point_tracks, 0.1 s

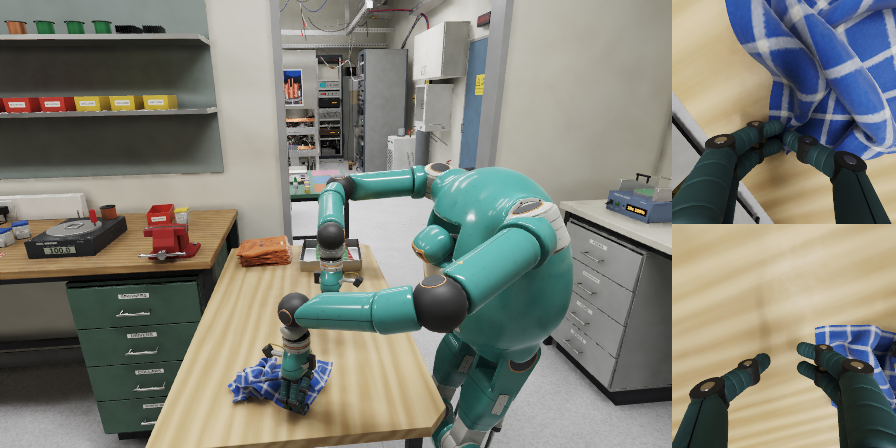R -10 254 1035, 1 96 29, -20 29 -94, 28, tips 0 -24 145, 12 22 147, -12 22 146. L -83 401 861, 1 95 30, 40 -28 87, 0, tips 0 8 141, 12 -9 143, -12 -9 144. Base. Camera 668, -2 -95 -32
0: (330.7, 276.3, 1.000)
1: (333.2, 312.4, 1.057)
2: (329.4, 321.6, 1.012)
3: (0.000, -0.024, 0.145)
4: (0.012, 0.022, 0.147)
5: (-0.012, 0.022, 0.146)
10: (296.3, 355.8, 0.825)
11: (300.5, 397.9, 0.870)
12: (296.1, 404.0, 0.852)
13: (0.000, 0.008, 0.141)
14: (0.012, -0.009, 0.143)
15: (-0.012, -0.009, 0.144)
base: (0.000, 0.000, 0.000)

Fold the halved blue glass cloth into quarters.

0: (330.6, 276.5, 1.000)
1: (333.2, 312.6, 1.057)
2: (329.4, 321.8, 1.012)
3: (0.000, -0.023, 0.145)
10: (296.7, 355.8, 0.826)
11: (301.2, 397.3, 0.873)
12: (296.2, 404.4, 0.852)
13: (0.000, 0.010, 0.142)
14: (0.012, -0.010, 0.144)
15: (-0.012, -0.010, 0.144)
